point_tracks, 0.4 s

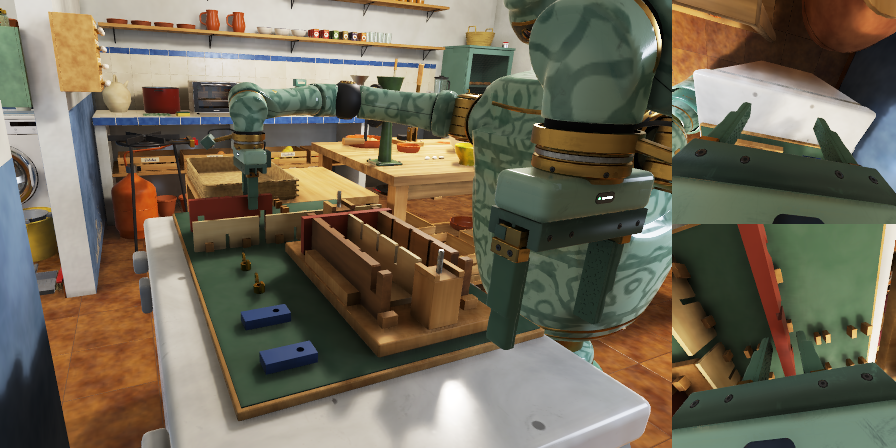R -191 -51 990, -3 95 32, -41 -30 86, 35. L 172 76 359, -3 95 32, -91 11 -40, 88. Base. Camera 347, 4 -95 -32
0: (247.9, 146.6, 0.952)
1: (252.5, 203.6, 0.967)
2: (246.5, 197.3, 1.014)
10: (577.1, 170.4, 0.320)
11: (496.0, 330.0, 0.337)
12: (591.8, 304.0, 0.381)
base: (0.000, 0.000, 0.000)

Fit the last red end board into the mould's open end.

0: (248.0, 143.7, 0.950)
1: (250.6, 198.8, 0.979)
2: (248.4, 196.5, 0.997)
